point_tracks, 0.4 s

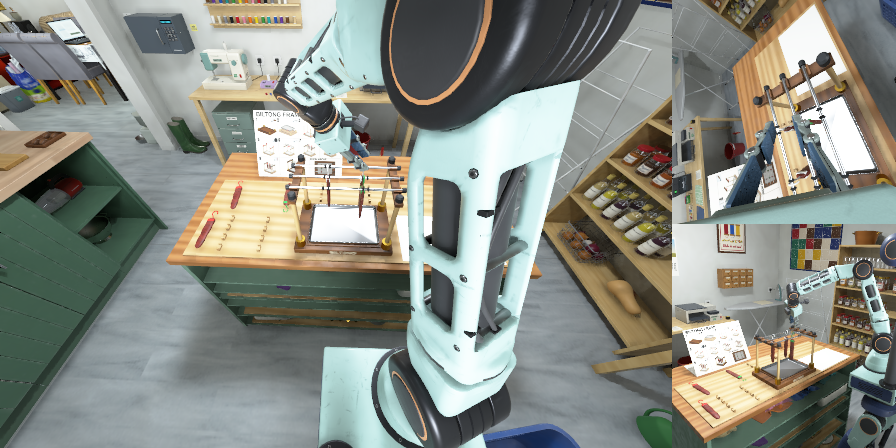R 75 -185 638, 52 22 82, -8 97 -21, 31. Base. Camera 718, 0 -65 -76
0: (340.2, 135.1, 0.539)
1: (361.9, 149.9, 0.643)
2: (360.8, 166.4, 0.633)
base: (0.000, 0.000, 0.000)

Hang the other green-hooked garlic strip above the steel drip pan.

0: (340.0, 135.0, 0.539)
1: (361.7, 149.9, 0.643)
2: (360.6, 166.4, 0.633)
base: (0.003, 0.019, 0.000)
